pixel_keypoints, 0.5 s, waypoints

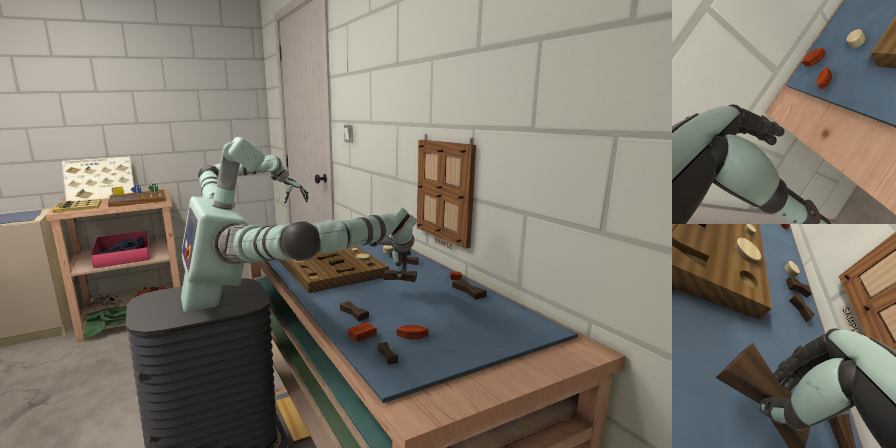R 191 144 1269, 4 96 27, 27 -27 93, 14, tips 13 26 104, 17 53 105, 4 53 105. L -188 -109 2009, 3 97 26, -99 7 -14, 81, tips 13 10 103, 18 -89 104, 3 -90 105. Base. Camera 568, -3 -96 -27

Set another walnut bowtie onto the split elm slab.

R537499573537555577537552566t501517494i500489496m500493498 L458426501 B500500500
